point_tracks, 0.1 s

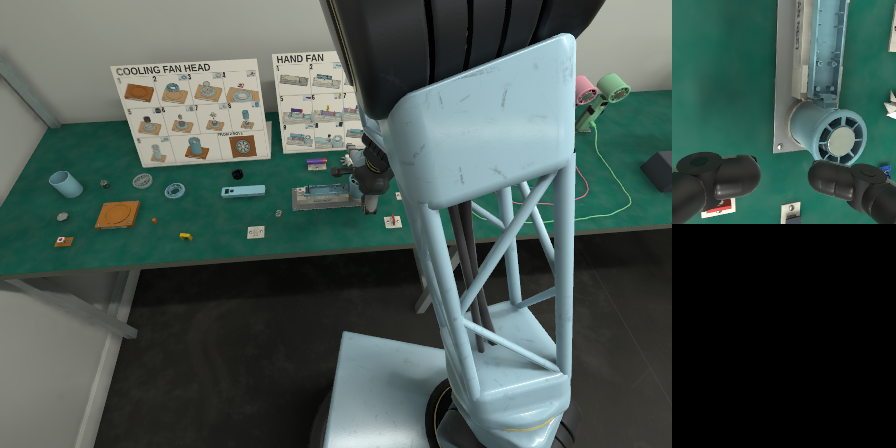R 76 -93 884, -10 25 96, -7 -97 24, 30, tips 0 -28 158, 30 125 157, 0 26 160, -30 125 157. Camera 796, 0 -55 -83
0: (371.9, 171.3, 0.769)
1: (363.6, 197.8, 0.878)
2: (361.9, 180.4, 0.891)
3: (0.000, -0.028, 0.158)
4: (0.030, 0.125, 0.157)
5: (0.000, 0.026, 0.160)
6: (-0.030, 0.125, 0.157)

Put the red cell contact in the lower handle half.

0: (392.2, 176.2, 0.767)
1: (383.6, 204.9, 0.873)
2: (381.4, 187.6, 0.888)
4: (0.030, 0.124, 0.157)
